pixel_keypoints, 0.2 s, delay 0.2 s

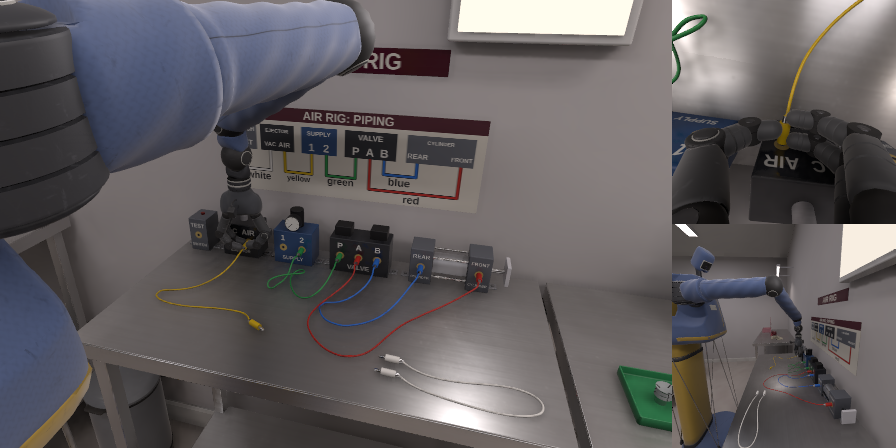R -249 65 1237, -1 90 44, -98 -8 15, 4, tips 0 -14 158, 15 12 160, -15 14 160. Base. Camera 636, 1 -90 -43

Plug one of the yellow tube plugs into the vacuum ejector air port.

R406474504412533504407532503t500512493i500489494m500489494 B500500500
